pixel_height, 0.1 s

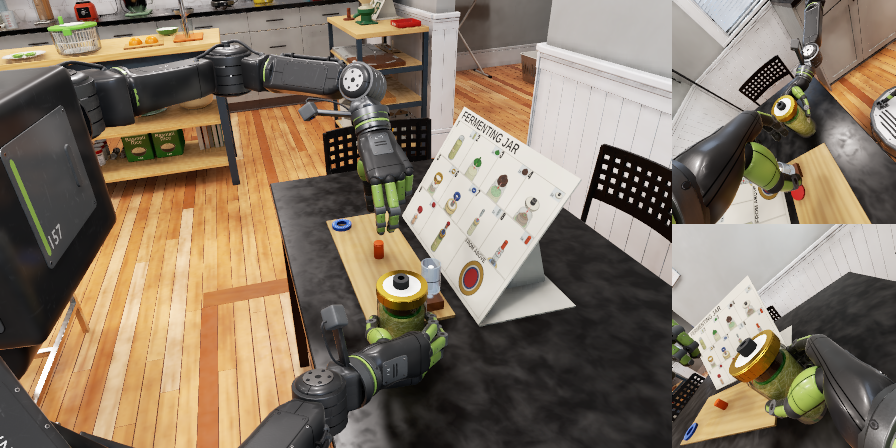R 68 519 588, 8 27 96, 100 0 -8, 69, tips 15 5 125, 21 89 126, 4 90 125, -12 90 122, -28 87 109. L 44 405 729, 1 100 -1, -25 1 97, 63, tips 15 -8 125, 23 -86 126, 6 -86 125, -10 -40 66, -22 -39 60. Base. Camera 610, -3 50 87, 100 7 0

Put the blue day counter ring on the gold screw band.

R401320091500500500485t498528497i500488500m500492499r500496500l500501500 L372209197500483500501t500501500i500500500m500500500r500500500l500500500 B500500500
